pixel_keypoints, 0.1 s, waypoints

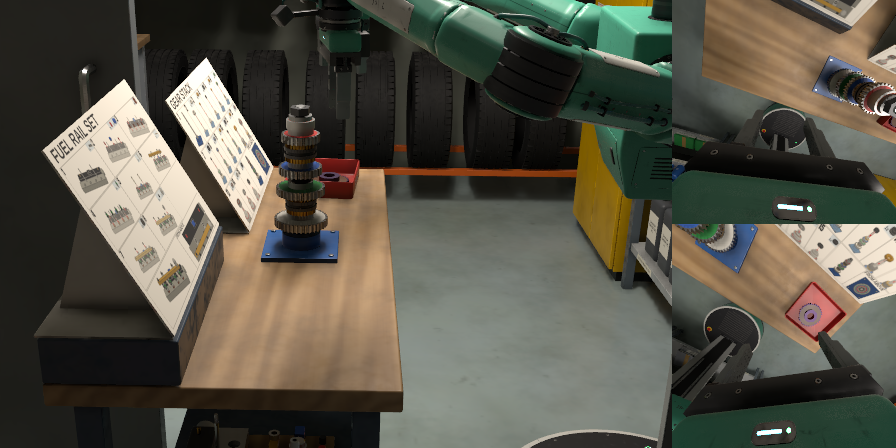R 13 -327 1828, 0 93 36, -69 -26 68, 99. L 5 -185 1402, -1 93 36, -16 -36 92, 60. Camera 1540, 1 -93 -36

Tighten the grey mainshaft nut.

done
